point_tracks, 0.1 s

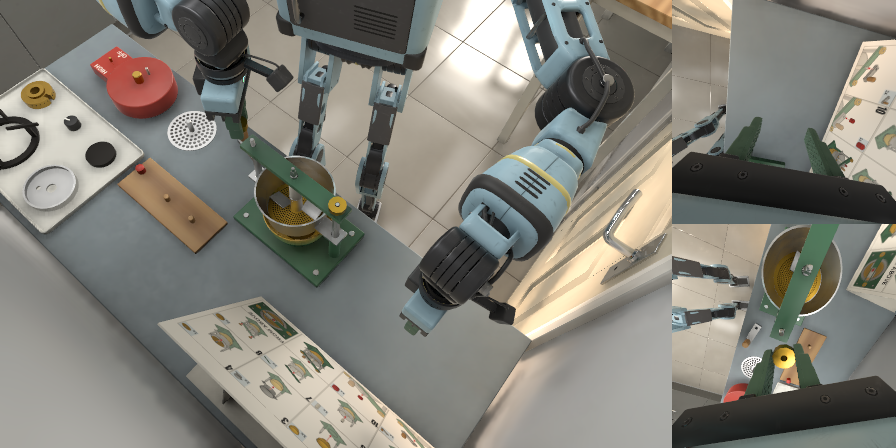R -158 -163 761, -3 43 90, -9 90 -43, 27. L 141 139 748, -2 43 90, -65 68 -34, 60. Base. Camera 884, 3 -43 -90
0: (224.0, 67.9, 0.653)
1: (240.1, 110.5, 0.772)
2: (234.9, 133.9, 0.751)
10: (440.7, 287.0, 0.640)
11: (408.8, 329.2, 0.735)
12: (437.9, 292.0, 0.762)
base: (0.000, 0.000, 0.000)

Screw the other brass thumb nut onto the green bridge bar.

0: (228.2, 72.7, 0.662)
1: (242.5, 120.8, 0.774)
2: (240.7, 130.9, 0.765)
10: (440.8, 287.0, 0.640)
11: (408.8, 329.3, 0.735)
12: (437.9, 292.0, 0.762)
